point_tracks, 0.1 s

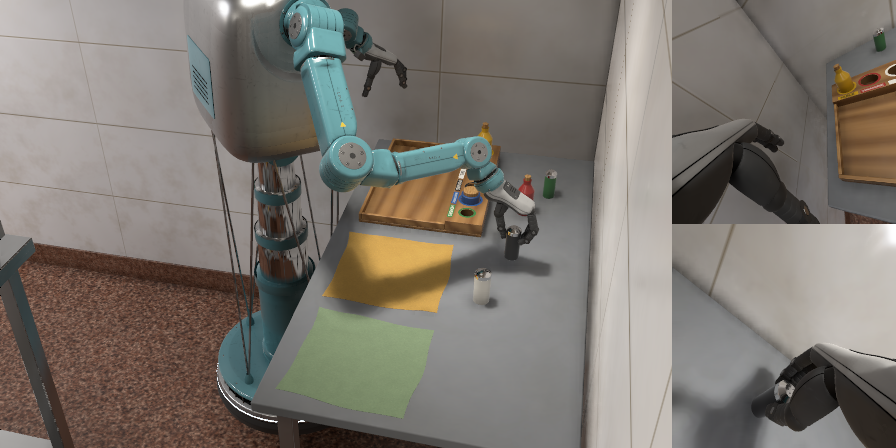R 392 24 1818, 3 82 57, 92 20 -35, 24, tips 15 27 124, 21 66 125, 4 66 125. L 133 -373 2263, 4 82 57, -91 27 -32, 96, tips 15 12 123, 21 -106 124, 4 -106 125. Base. Camera 1147, -3 -82 -57
0: (517.6, 187.8, 1.750)
1: (502.8, 232.0, 1.825)
2: (522.6, 236.0, 1.810)
3: (0.015, 0.027, 0.124)
4: (0.021, 0.066, 0.125)
5: (0.004, 0.066, 0.125)
10: (383.1, 46.0, 2.194)
11: (364.6, 91.8, 2.244)
12: (402.2, 82.6, 2.281)
13: (0.015, 0.012, 0.123)
14: (0.021, -0.106, 0.124)
15: (0.004, -0.106, 0.125)
base: (0.000, 0.000, 0.000)

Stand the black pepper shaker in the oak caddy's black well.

0: (511.5, 169.2, 1.774)
1: (500.3, 214.4, 1.846)
2: (513.4, 216.5, 1.838)
3: (0.017, 0.053, 0.115)
4: (0.020, 0.049, 0.120)
5: (0.005, 0.056, 0.122)
